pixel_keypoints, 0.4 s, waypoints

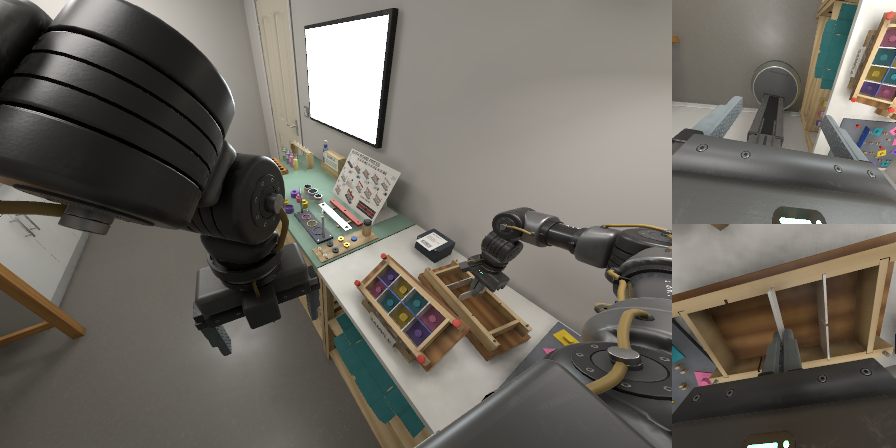R 467 228 757, 0 80 60, -34 -56 75, 2. L -90 142 313, 0 80 60, 91 -24 32, 110. Base. Camera 1587, 0 -80 -60

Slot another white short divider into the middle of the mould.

R649567510636604514634600504 L416563500 B500500500
